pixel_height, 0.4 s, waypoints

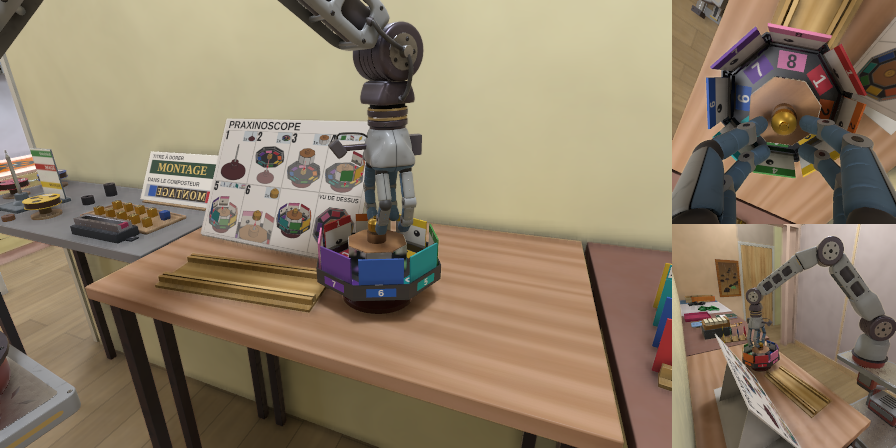R 74 240 612, 0 100 0, -16 0 99, 35, tips 19 -25 147, 18 25 147, -18 24 147, -18 -25 146. Base. Camera 380, -2 37 93, 100 5 0

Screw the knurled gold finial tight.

R380215141500390500499t500500500i500501500m500500500r500501500
